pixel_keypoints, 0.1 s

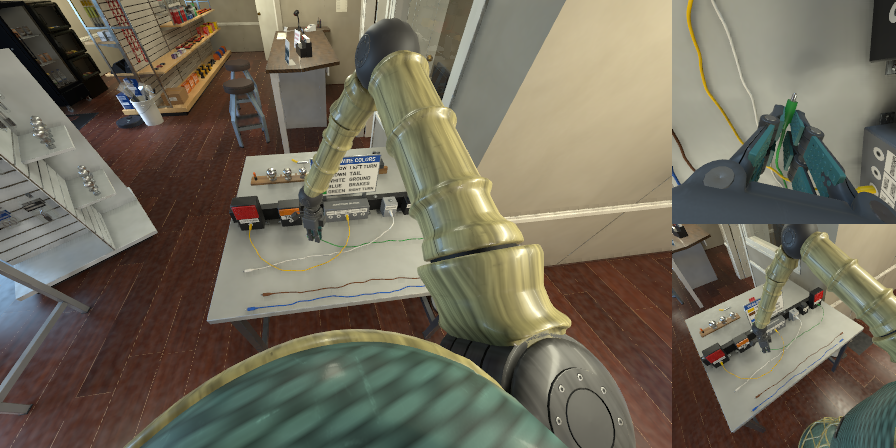R -90 54 991, 0 67 74, 31 -71 63, 11. Base. Camera 843, 0 -68 -74

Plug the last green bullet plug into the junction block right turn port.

R483485501483516506486511496 B500500500
